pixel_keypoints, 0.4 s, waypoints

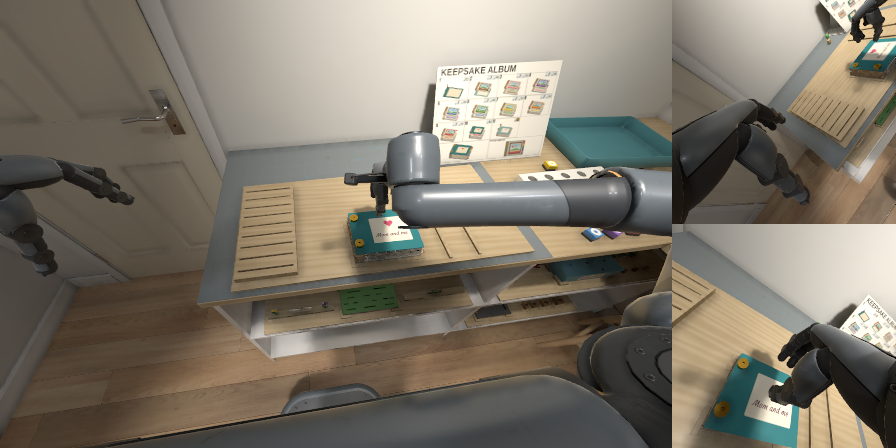R 99 -53 579, 0 62 78, 4 -78 62, 40, tips 17 19 124, 26 75 125, 6 75 125, -13 40 67. L -336 4 335, -1 62 79, -21 77 -60, 96, tips 17 13 122, 29 -106 123, 6 -107 125, -18 -107 121. Base. Head -8 52. Camera 573, 0 -62 -79

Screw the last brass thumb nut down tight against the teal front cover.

R568364514559448508555419515t500500500i500501500m500500500r500500500 L155391503t500500500i500500500m500500500r500500500 B500500500
